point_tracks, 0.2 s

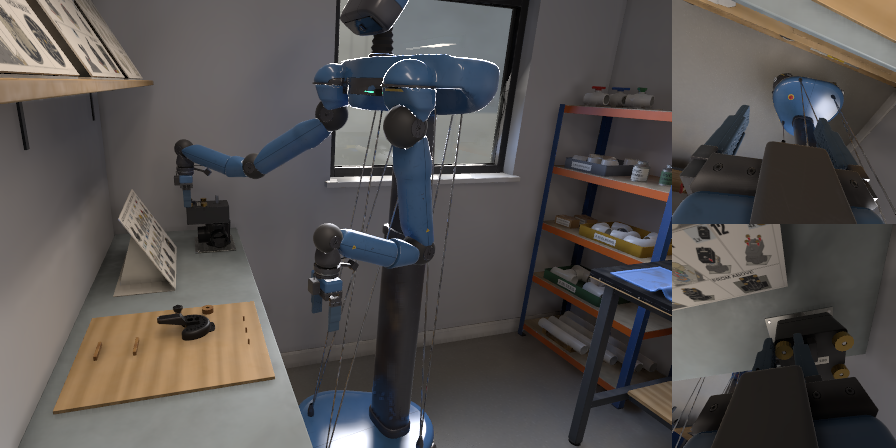R -612 -86 1802, -4 95 30, -31 -29 90, 28. L -30 249 1170, -4 95 30, -45 -28 85, 94. Base. Camera 1541, 4 -95 -30
0: (184.8, 173.4, 1.767)
1: (186.6, 203.7, 1.781)
2: (186.5, 200.8, 1.824)
10: (325.5, 274.7, 1.134)
11: (315.1, 306.4, 1.218)
12: (333.4, 326.2, 1.122)
base: (0.000, 0.000, 0.000)

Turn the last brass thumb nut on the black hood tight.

0: (182.7, 174.1, 1.759)
1: (184.5, 204.5, 1.773)
2: (184.4, 201.6, 1.816)
10: (324.7, 274.6, 1.135)
11: (314.4, 306.4, 1.219)
12: (332.7, 326.1, 1.122)
base: (0.001, 0.000, 0.000)
